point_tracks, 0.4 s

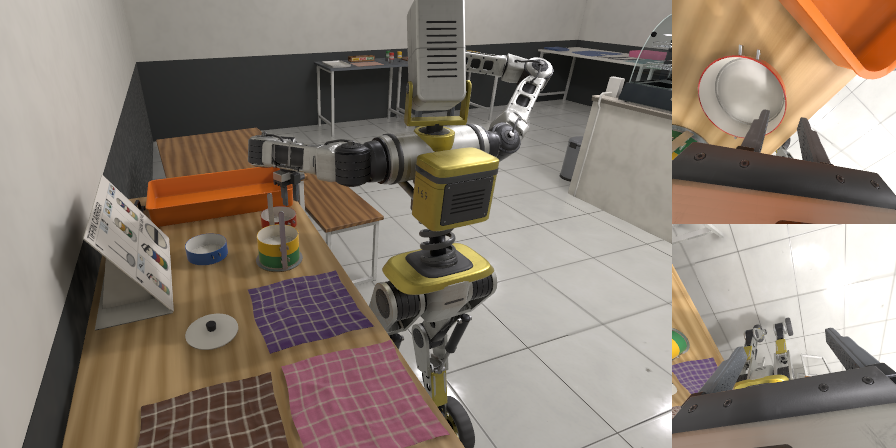R 329 -340 1439, 0 88 48, 93 -18 32, 110. L -168 -90 1590, 1 88 47, 68 -35 64, 40. Base. Camera 760, 0 -88 -48
0: (436.7, 85.2, 1.382)
1: (416.0, 124.1, 1.418)
2: (449.1, 120.1, 1.460)
10: (287.7, 168.5, 1.533)
11: (295.6, 196.4, 1.609)
12: (283.6, 201.5, 1.570)
base: (0.000, 0.000, 0.000)

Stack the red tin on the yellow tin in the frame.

0: (436.7, 85.2, 1.382)
1: (416.0, 124.1, 1.418)
2: (449.2, 120.1, 1.460)
10: (288.4, 175.5, 1.545)
11: (295.6, 203.0, 1.621)
12: (284.4, 207.8, 1.585)
